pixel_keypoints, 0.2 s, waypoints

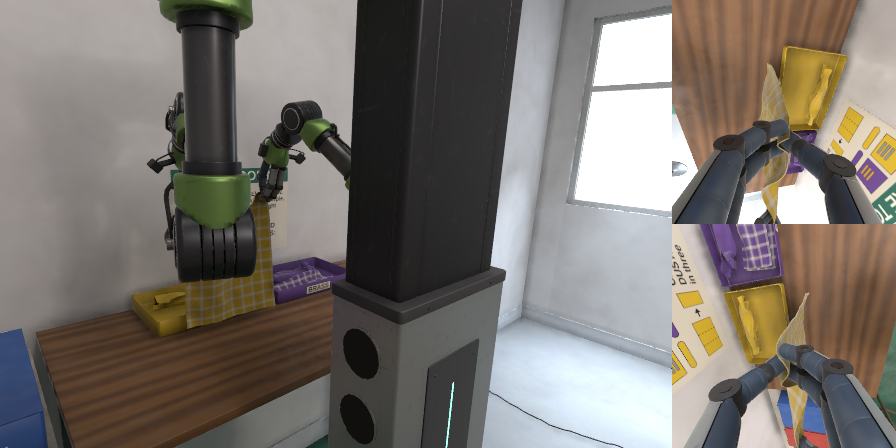R -187 -75 1046, -29 91 29, 59 41 -70, 0, tips 0 -4 145, 12 3 147, -12 4 148. L -327 -49 921, -5 85 53, -67 -42 61, 0, tips 0 3 146, 12 -4 147, -12 -4 147. Base. Camera 1344, 4 -98 -21

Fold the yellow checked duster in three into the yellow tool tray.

R440391500427455500430459500t500525485i500481490m500477487 L350393502356464499360469499t500475484i500521489m500521489 B500500500
